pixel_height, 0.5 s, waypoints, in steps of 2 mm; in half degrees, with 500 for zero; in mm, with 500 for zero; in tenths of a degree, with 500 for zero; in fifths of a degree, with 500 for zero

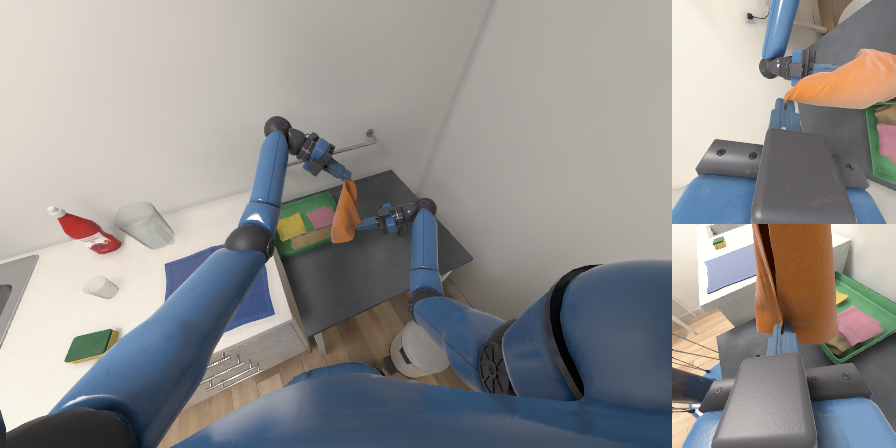R 84 635 485, -93 36 -3, -4 0 100, 2. L 30 442 527, 83 54 -17, -52 84 15, 2. Base. Head -10 52. Camera 1630, 0 79 61, 100 0 0

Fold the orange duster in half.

R361221500508498492501 L341176592493480501501 B500500500
